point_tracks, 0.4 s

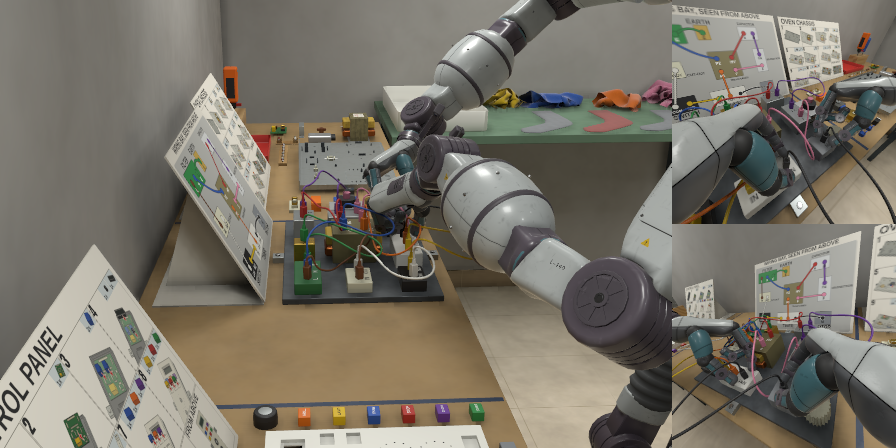R 128 -33 1630, 18 90 -40, -97 9 -22, 3, tips 22 41 153, 25 74 154, 9 55 79. L 130 9 1519, 22 61 76, 95 3 -30, 11, tips 21 -35 153, 23 -81 155, 9 -52 89. Base. Camera 582, 0 -94 -34
0: (384.6, 157.3, 1.678)
1: (401.6, 206.6, 1.633)
2: (390.8, 207.6, 1.628)
3: (0.022, 0.041, 0.153)
4: (0.025, 0.074, 0.154)
5: (0.009, 0.055, 0.079)
10: (391.9, 187.6, 1.428)
11: (409.8, 227.6, 1.515)
12: (394.3, 227.1, 1.524)
13: (0.021, -0.035, 0.153)
14: (0.023, -0.081, 0.155)
15: (0.009, -0.052, 0.089)
base: (0.000, 0.000, 0.000)

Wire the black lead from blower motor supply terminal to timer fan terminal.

0: (384.5, 157.6, 1.679)
1: (403.3, 206.7, 1.634)
2: (388.9, 208.0, 1.627)
3: (0.021, 0.036, 0.153)
4: (0.024, 0.081, 0.154)
5: (0.009, 0.055, 0.089)
10: (390.8, 188.0, 1.428)
11: (409.4, 227.9, 1.515)
12: (393.2, 227.4, 1.525)
13: (0.022, -0.035, 0.153)
15: (0.008, -0.056, 0.096)
